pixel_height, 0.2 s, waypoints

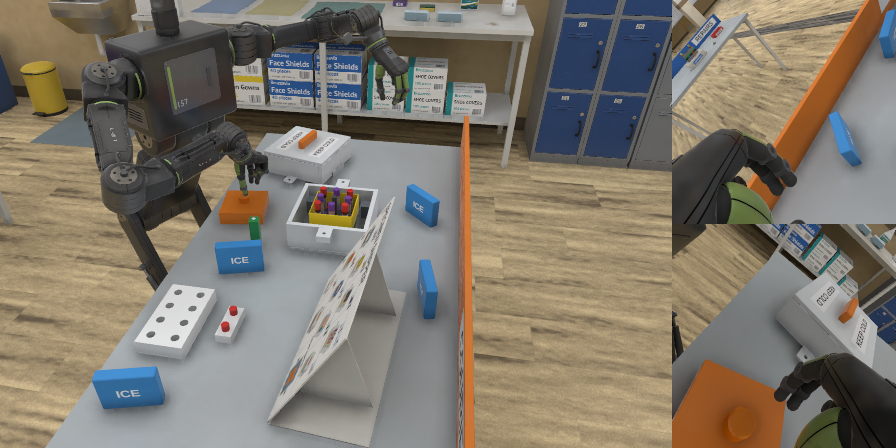R -255 768 1316, 0 100 0, 25 0 97, 50, tips 15 14 124, 24 79 126, 6 80 126, -10 40 66, -21 39 59. L 144 569 1457, 0 100 0, -77 0 64, 30, tips 15 -24 125, 23 -69 126, 6 -69 125, -10 -40 66, -22 -39 59. Base. Camera 865, -1 57 82, 100 1 0

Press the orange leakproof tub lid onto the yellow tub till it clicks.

R242186088500494501499t500500500i500500500m500501500r500500499l501500500 L389097296500500500501t500500500m500500500l500500500 B500500500
